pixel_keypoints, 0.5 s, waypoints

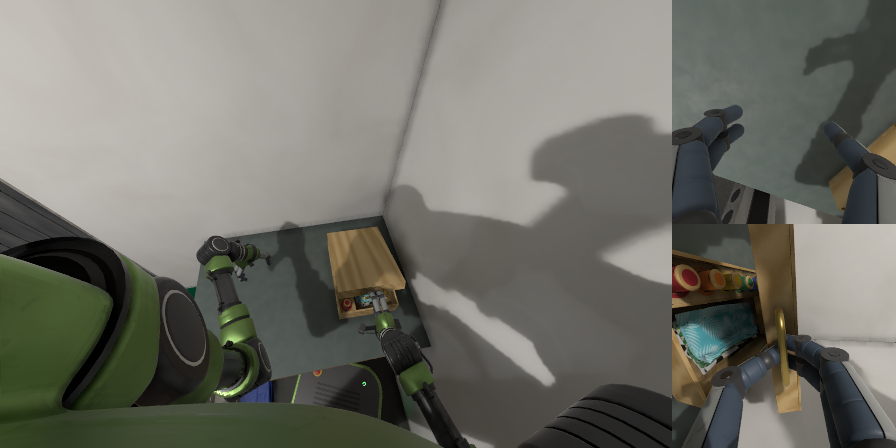R 131 243 795, -17 -61 77, -5 -78 -63, 0, tips 0 -5 143, 12 1 145, -12 2 144. L -315 180 912, 0 58 82, 82 -46 33, 89, tips 0 53 146, 12 -53 147, -12 -52 147. Base. Camera 1016, 0 -58 -82

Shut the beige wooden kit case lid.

R546672563536625554536620555t500512494i500492496m500494497 L410545500433555502406578497t500500500i500500500m500500500 B500500500
